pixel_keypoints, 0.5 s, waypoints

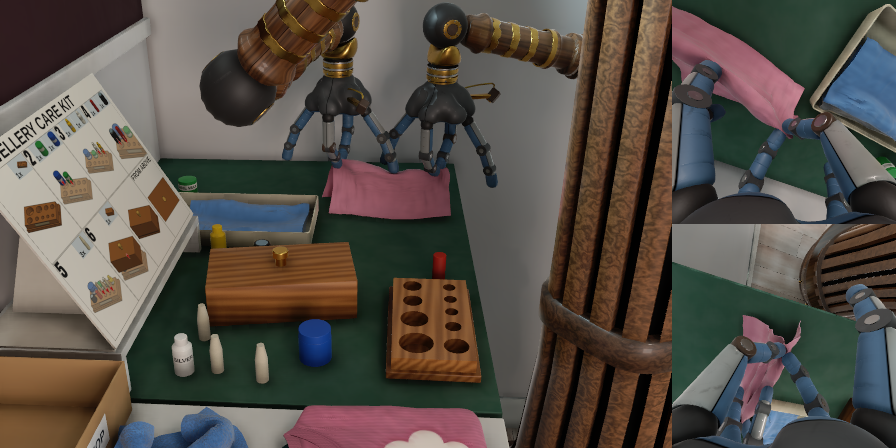R 202 -110 1478, 1 90 44, -53 37 -76, 0, tips 0 -10 175, 116 0 177, 0 9 173, -116 0 177. L 6 -132 1525, 1 90 44, -35 42 -84, 0, tips 0 10 175, 116 0 177, 0 -9 173, -116 0 177. Base. Camera 652, -1 -90 -44

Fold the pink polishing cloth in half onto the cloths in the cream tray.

R596286488596373489592377489t500510493i500500500m500487492r500500500 L494277486493367485497362486t500491494i500500500m500513491r500500500 B500500500
